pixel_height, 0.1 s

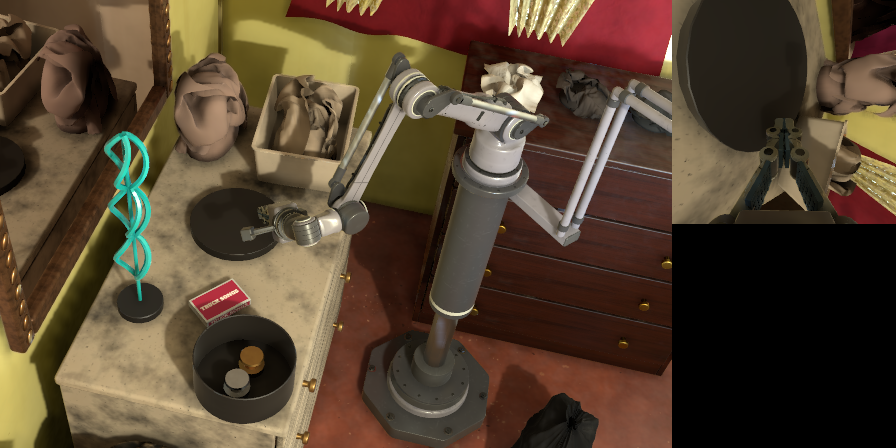R -26 1410 1370, -36 57 74, -24 -82 52, 0. Camera 1466, 7 72 69, 100 -9 0

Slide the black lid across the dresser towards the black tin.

R249211054500483500500
